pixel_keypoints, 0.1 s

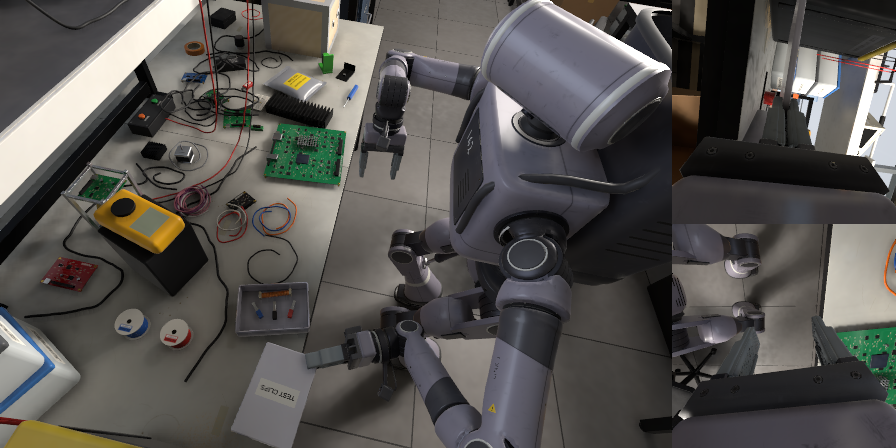R 107 -134 871, -8 71 70, -100 -7 -4, 70. L -48 276 682, -97 16 -17, 5 -57 -82, 7. Camera 1536, 7 -56 -82

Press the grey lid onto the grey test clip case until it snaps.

R549358500 L534688492475692511475695503
